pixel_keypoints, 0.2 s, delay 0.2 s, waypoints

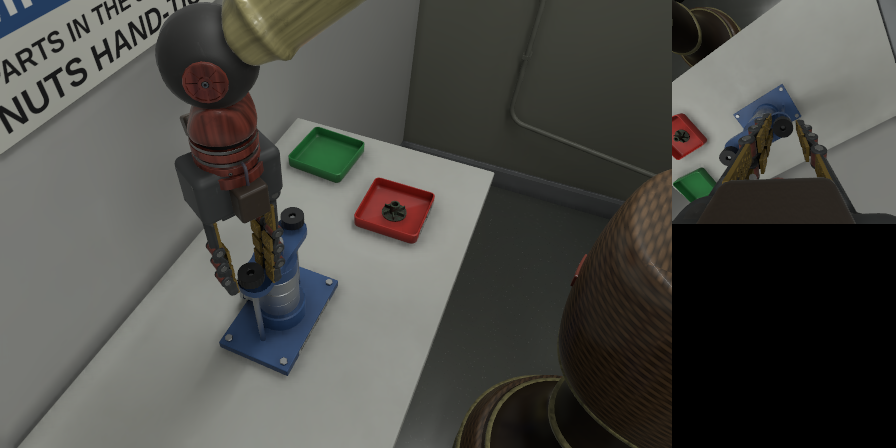R -105 54 626, -1 69 73, -80 43 -42, 38. Camera 670, 0 -68 -73

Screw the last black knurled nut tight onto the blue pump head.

R400458499418544505408589493
